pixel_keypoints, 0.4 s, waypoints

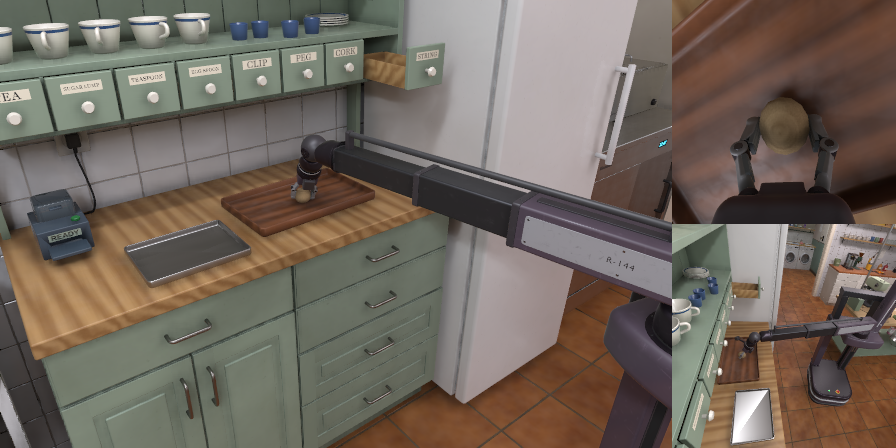R -99 -85 1555, -21 61 77, 97 3 24, 45. Camera 672, -1 -89 -46

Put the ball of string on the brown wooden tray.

R473415501451456499481458503
